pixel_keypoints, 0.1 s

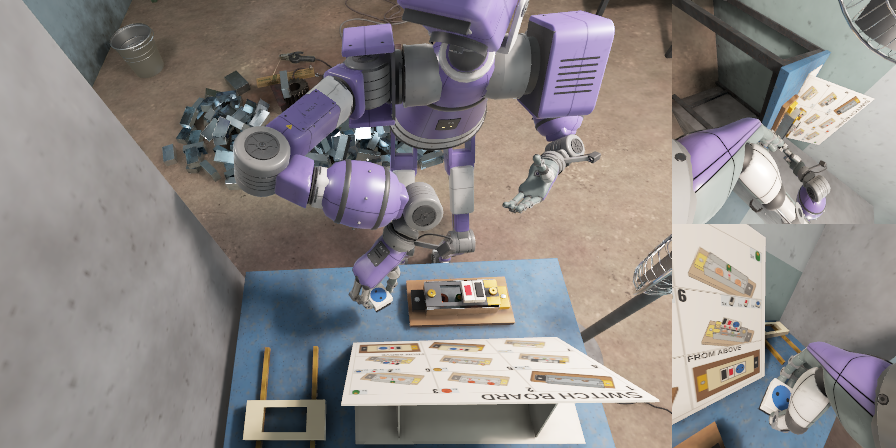R 87 146 823, 11 64 76, -88 42 -23, 37, tips 14 20 124, 24 72 126, 7 72 125, -10 40 61. L 436 -92 908, -71 -3 -71, 27 -94 -23, 96, tips 15 12 123, 21 -106 124, 4 -106 125, -13 -107 122. Base. Camera 1732, -12 -51 -86

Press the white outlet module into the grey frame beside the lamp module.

R556541489564588484550608480t502525493i498486497m499489496r500501498 L706446500t500500500i500500500m500500500 B500500500
